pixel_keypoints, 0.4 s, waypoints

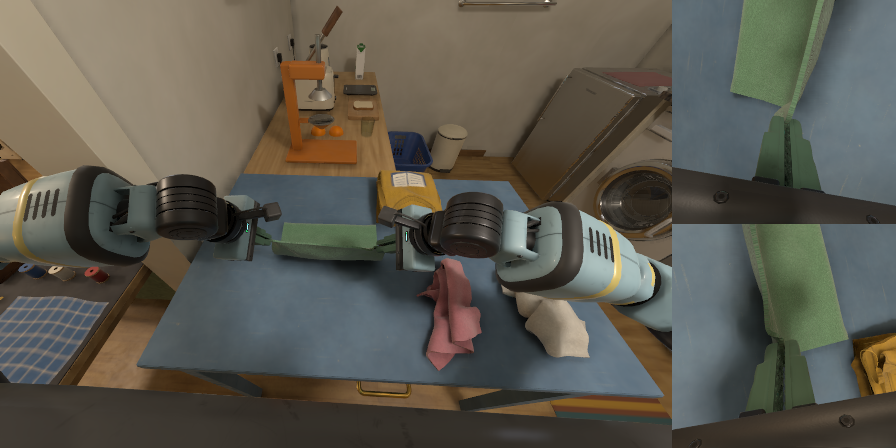R 102 49 499, -39 22 89, 6 -96 26, 4. L -157 34 505, 20 26 95, -5 97 -26, 2. Base. Head 3 48. Camera 1333, 0 -67 -74

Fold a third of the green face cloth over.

R585551503545573496545552503 L394536504426558500428548499 B500500500
